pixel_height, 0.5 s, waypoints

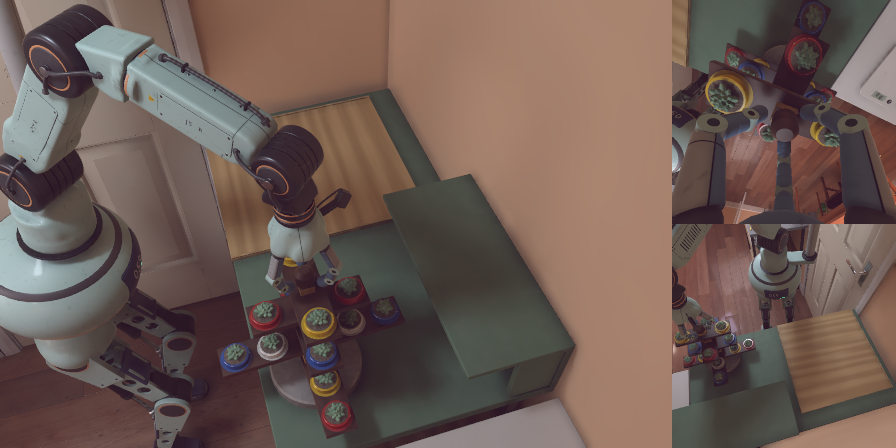R -84 824 598, 1 100 0, 19 0 -98, 43, tips 0 -29 146, 26 15 146, -25 15 146. Base. Camera 1130, -3 76 65, 100 4 0

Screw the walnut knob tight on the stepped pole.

R303273307499373499500t500500500i500500500m500500500 B500500500
